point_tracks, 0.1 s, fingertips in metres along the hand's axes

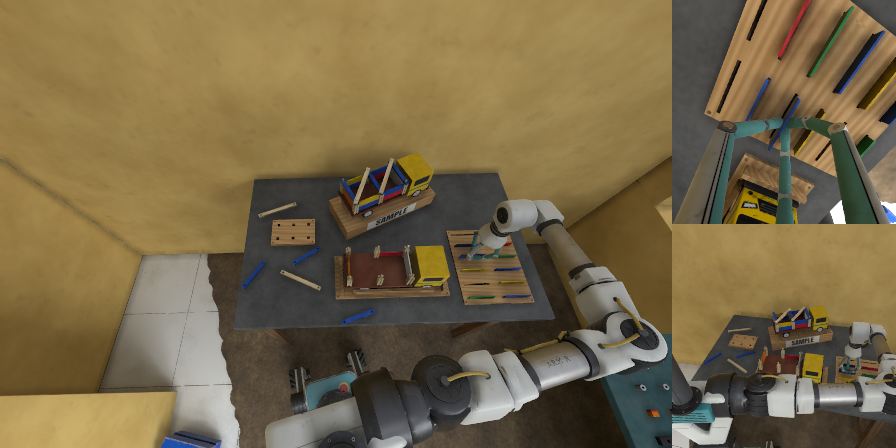R 501 117 1052, 1 50 87, 2 87 -50, 1, tips 0 -8 199, 5 5 199, -4 4 199. Base. Camera 1814, -1 -50 -87
0: (486.2, 240.4, 0.948)
1: (470.8, 252.3, 1.058)
2: (472.3, 257.5, 1.047)
3 thumb: (0.000, -0.008, 0.199)
4 index: (0.005, 0.005, 0.199)
5 middle: (-0.004, 0.004, 0.199)
base: (0.000, 0.000, 0.000)

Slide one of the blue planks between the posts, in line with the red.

0: (484.0, 231.3, 0.914)
1: (468.4, 244.8, 1.023)
2: (469.8, 249.9, 1.013)
3 thumb: (0.000, 0.004, 0.195)
4 index: (-0.006, -0.003, 0.194)
5 middle: (0.007, -0.005, 0.194)
